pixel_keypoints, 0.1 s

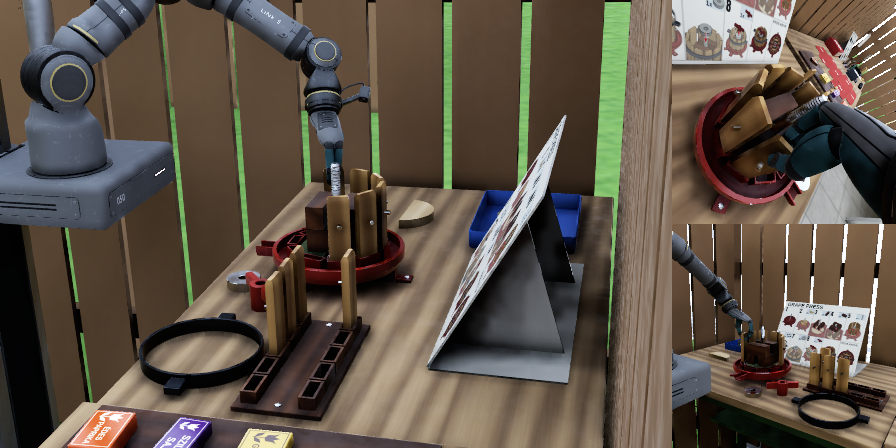R -2 -81 1710, 4 94 34, 4 34 -94, 6, tips 12 30 103, 15 49 105, 5 49 104. Base. Camera 670, -4 -94 -35

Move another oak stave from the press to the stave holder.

R495314497497412495498417498t503524488i502484493m500489495 B500500500
